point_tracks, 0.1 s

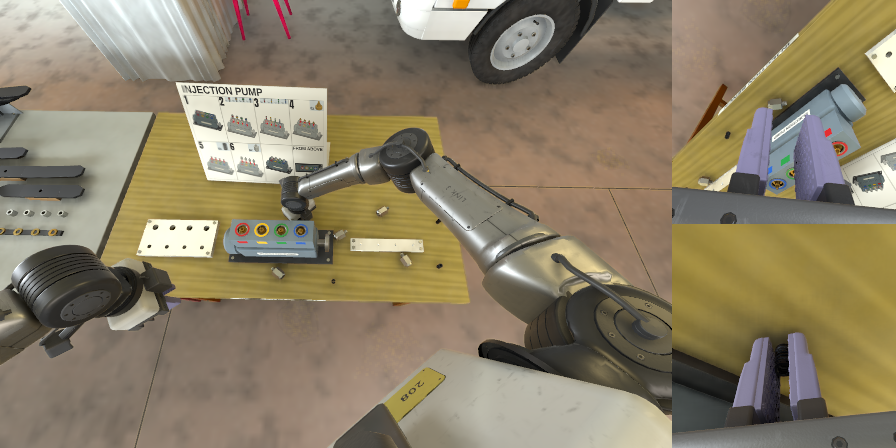R -118 -22 843, -1 37 93, 74 -63 26, 11. L -318 138 453, 0 38 93, -56 -77 31, 20. Base. Camera 791, 0 -38 -93
0: (296.2, 200.7, 0.732)
1: (297.5, 219.3, 0.839)
2: (304.4, 213.8, 0.847)
10: (108.0, 289.3, 0.342)
11: (160.0, 288.1, 0.459)
12: (167.2, 306.8, 0.447)
base: (0.000, 0.000, 0.000)

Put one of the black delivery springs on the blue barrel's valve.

0: (295.4, 198.2, 0.717)
1: (298.1, 216.5, 0.826)
2: (302.7, 212.8, 0.831)
